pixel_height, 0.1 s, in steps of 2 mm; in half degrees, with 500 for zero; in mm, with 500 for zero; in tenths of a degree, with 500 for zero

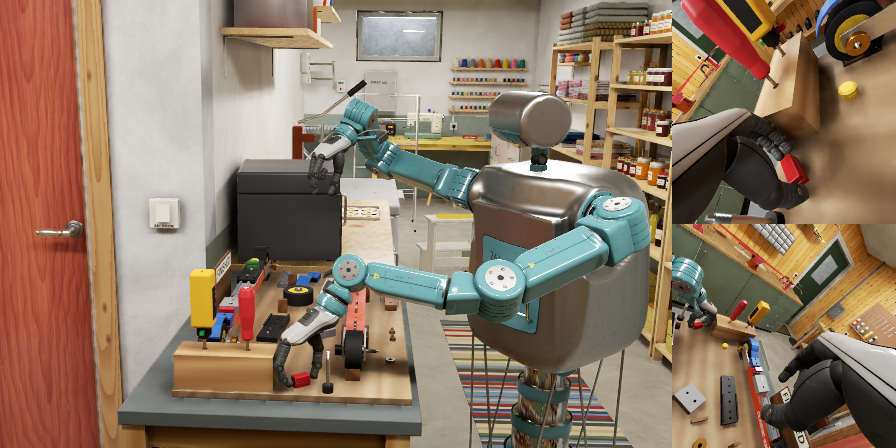R -27 277 1685, -13 98 -12, -73 -18 -66, 21, tips 15 22 125, 15 72 126, 6 44 74. L -62 578 1286, 0 100 0, 86 0 52, 43, tips 15 -17 125, 24 -76 125, 6 -76 125. Base. Camera 1495, 0 21 98, 100 -1 0

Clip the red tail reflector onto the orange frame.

R322188609500500500501t500500500i500500500m500500500 L299374458500500500490t500494500i500505500m501505500 B500500500
